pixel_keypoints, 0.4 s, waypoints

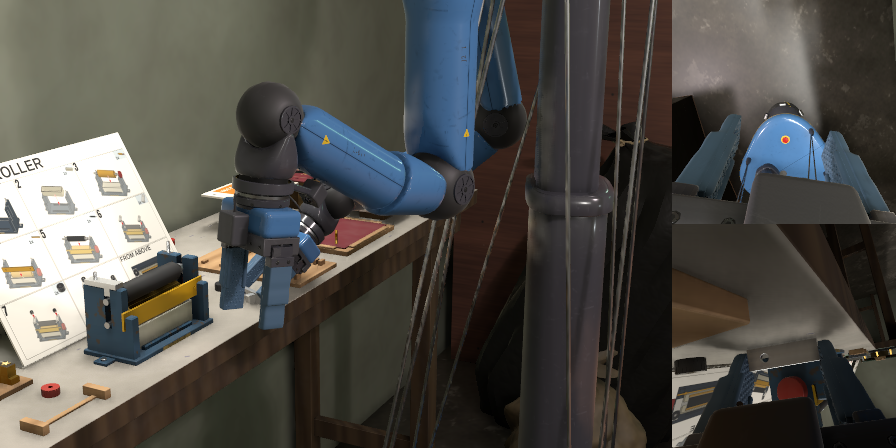R -140 110 1827, -62 70 -35, 64 20 -74, 57. L -98 97 1234, -11 98 18, -61 -21 76, 72. Camera 624, 0 -96 -27

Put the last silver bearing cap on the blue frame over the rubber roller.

R435456486395545481426550491 L425471500
